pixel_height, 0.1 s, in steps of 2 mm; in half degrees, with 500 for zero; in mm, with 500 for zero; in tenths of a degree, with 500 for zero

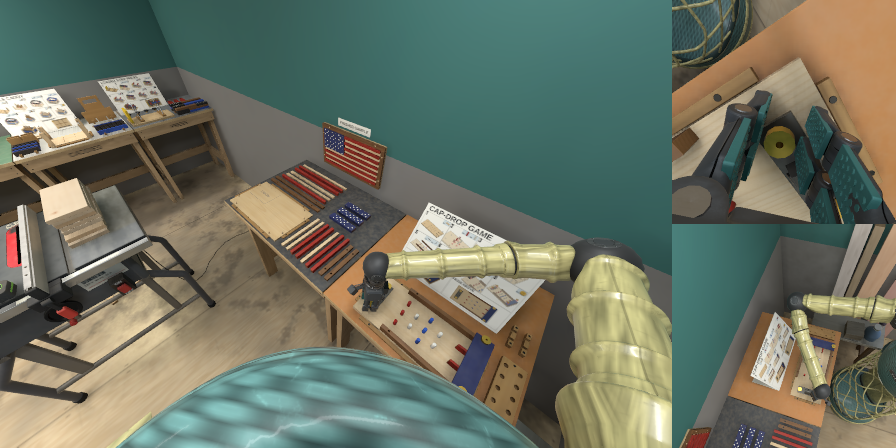R 121 787 364, 0 100 0, 3 0 100, 33. Base. Camera 1685, 0 72 69, 100 0 0

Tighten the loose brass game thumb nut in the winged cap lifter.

R369303450500445500500 B500500500
